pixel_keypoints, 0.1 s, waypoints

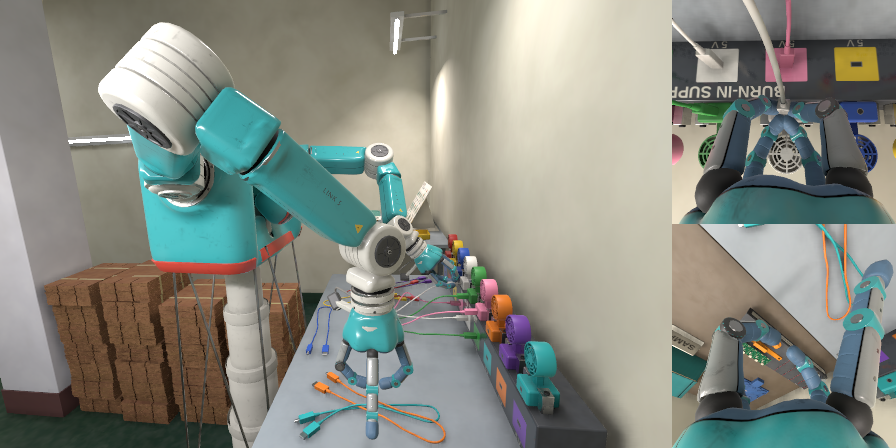R 56 239 502, 4 98 20, 99 -1 -14, 13, tips 0 -13 111, 90 0 114, 0 13 111, -92 0 112. L 333 159 966, 76 65 1, -33 38 87, 4, tips 0 12 120, 14 0 121, 0 -5 117, -5 0 116. Base. Camera 465, -5 -98 -19

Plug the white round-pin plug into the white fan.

R535628500t500501500i504500497m500500500r497500497 L587541498617584495621582502t501476481i461498461m500528472r527500473 B500500500
